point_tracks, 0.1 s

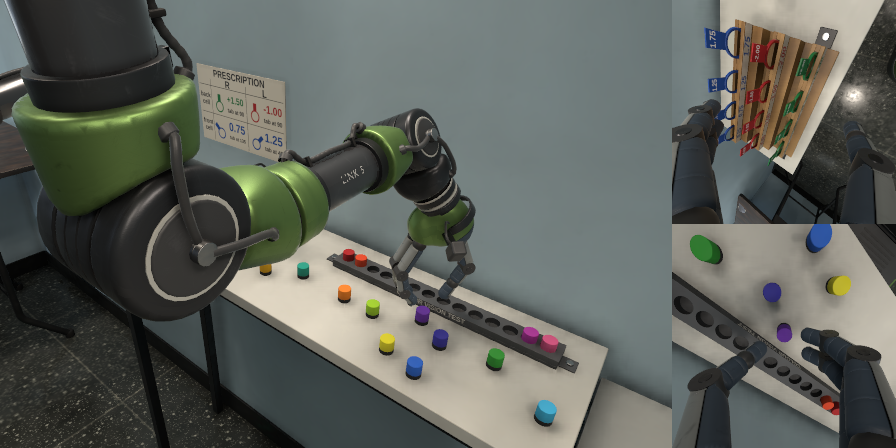R 136 98 683, -6 88 48, -99 2 -16, 37, tips 0 -27 146, 12 26 147, -12 26 147. L -361 -70 875, 19 57 80, -41 79 -46, 126, tips 0 75 145, 12 -74 147, -12 -74 147. Base. Camera 472, 3 -88 -48
0: (440.7, 217.8, 0.626)
1: (444.7, 288.4, 0.688)
2: (408.3, 290.0, 0.678)
3: (0.000, -0.027, 0.146)
4: (0.012, 0.026, 0.147)
5: (-0.012, 0.026, 0.147)
10: (107.9, 141.4, 0.779)
11: (120.5, 216.3, 0.841)
12: (166.8, 158.6, 0.909)
13: (0.000, 0.075, 0.145)
14: (0.012, -0.074, 0.147)
15: (-0.012, -0.074, 0.147)
base: (0.000, 0.000, 0.000)

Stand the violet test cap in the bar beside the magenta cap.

0: (440.1, 223.5, 0.629)
1: (444.2, 293.7, 0.691)
2: (407.6, 294.6, 0.683)
10: (107.9, 141.5, 0.779)
11: (120.6, 216.4, 0.842)
12: (166.9, 158.6, 0.909)
